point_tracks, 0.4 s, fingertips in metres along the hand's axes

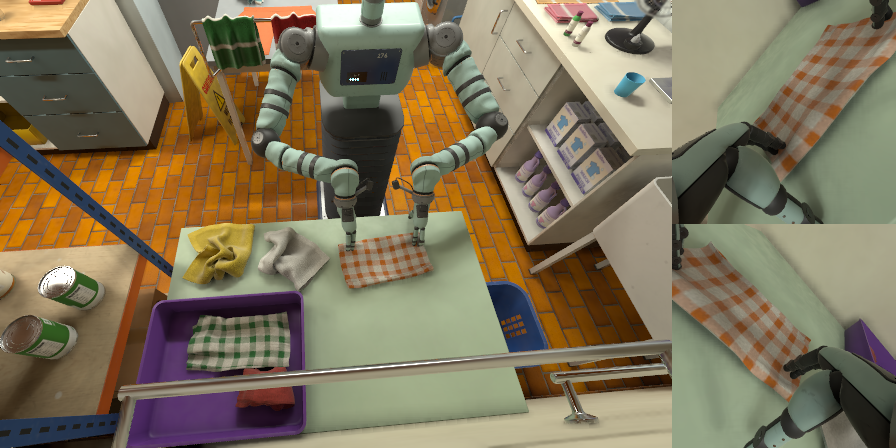R 41 31 962, -1 46 89, 7 89 -46, 81, tips 13 -10 103, 18 88 104, 3 89 106. L 248 20 984, 0 46 89, -8 -89 45, 81, tips 12 10 103, 18 -85 105, 3 -89 106. Base. Camera 1716, 1 -50 -86
0: (350.4, 214.6, 0.855)
1: (346.7, 218.9, 0.985)
2: (349.7, 247.7, 0.939)
3 thumb: (0.013, -0.010, 0.103)
4 index: (0.018, 0.088, 0.104)
5 middle: (0.003, 0.089, 0.106)
10: (421.7, 210.8, 0.878)
11: (409.2, 215.4, 1.007)
12: (415.2, 243.4, 0.962)
13 thumb: (0.012, 0.010, 0.103)
14 index: (0.018, -0.085, 0.105)
15 middle: (0.003, -0.089, 0.106)
base: (0.000, 0.000, 0.000)

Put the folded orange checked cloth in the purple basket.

0: (350.5, 221.2, 0.854)
1: (346.8, 224.6, 0.983)
2: (349.8, 253.7, 0.937)
3 thumb: (0.013, -0.009, 0.104)
4 index: (0.017, 0.089, 0.104)
10: (421.7, 211.2, 0.878)
11: (409.1, 215.6, 1.008)
12: (415.0, 243.6, 0.963)
13 thumb: (0.012, 0.010, 0.104)
14 index: (0.018, -0.088, 0.105)
15 middle: (0.003, -0.088, 0.106)
